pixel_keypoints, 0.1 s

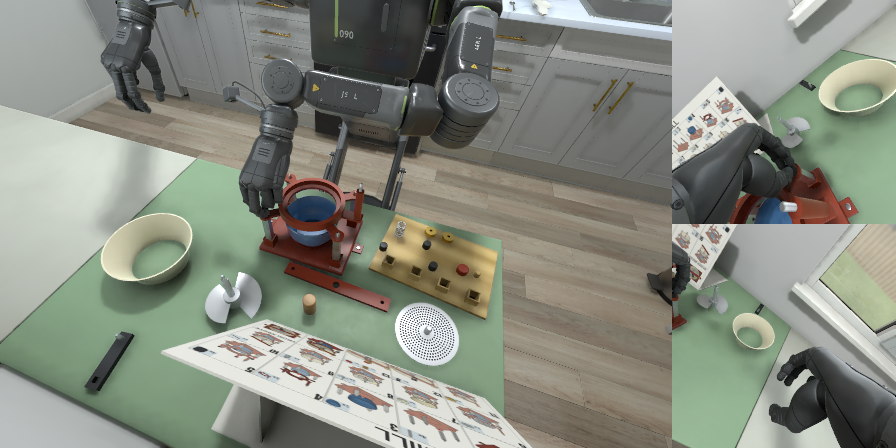R -396 -264 640, -3 65 76, -33 71 -62, 34, tips 15 22 124, 24 71 125, 7 71 125, -10 40 66, -22 39 60. L -143 -37 589, -5 67 74, 33 -69 64, 0, tips 15 -41 122, 23 -54 125, 5 -58 126, -10 -41 61, -22 -40 55. Base. Camera 562, 3 -65 -76

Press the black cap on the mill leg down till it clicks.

R287222499324307499306324499t500500500i500500500m500500500r500500500l500501500 L420407527432474524427483525t503482492i498509496m500514493r500500499l501500499 B500500500
